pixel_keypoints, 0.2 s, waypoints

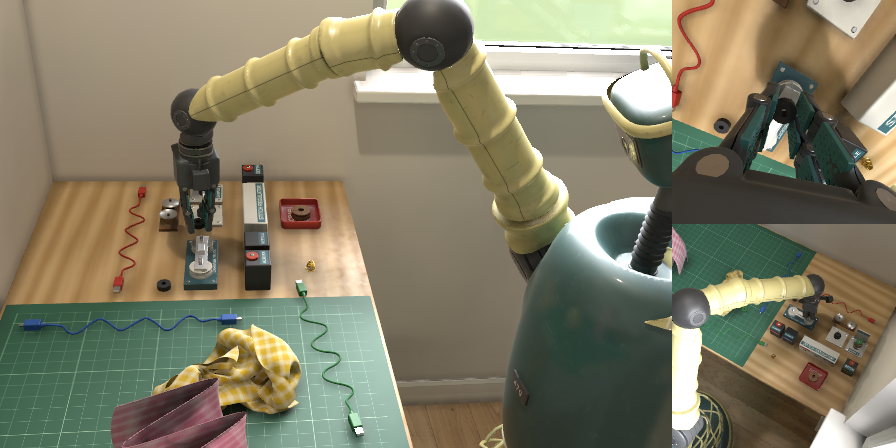R -276 -11 1425, -8 83 55, 94 -12 32, 22. Base. Camera 877, 7 -84 -54

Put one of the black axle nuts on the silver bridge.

R364420505358499506373496504 B500500500
